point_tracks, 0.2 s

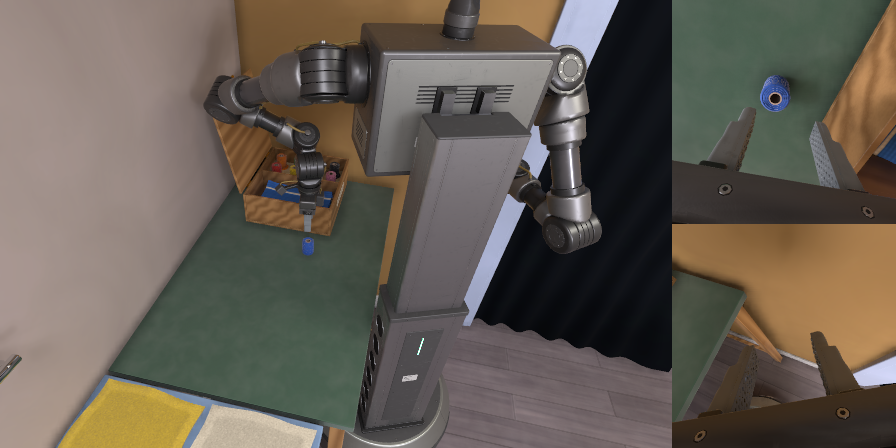R 407 -168 1423, -28 10 96, 93 -21 29, 50. L -86 -8 1293, -6 75 66, 4 -66 75, 52. Base. Camera 969, 6 -75 -65
0: (473.4, 166.4, 1.308)
1: (444.0, 176.2, 1.412)
2: (461.1, 172.7, 1.433)
10: (308.0, 189.8, 1.214)
11: (308.5, 213.2, 1.320)
12: (306.4, 228.1, 1.266)
base: (0.000, 0.000, 0.000)

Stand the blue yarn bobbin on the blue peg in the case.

10: (307.7, 195.6, 1.219)
11: (308.2, 218.3, 1.325)
12: (306.1, 233.5, 1.270)
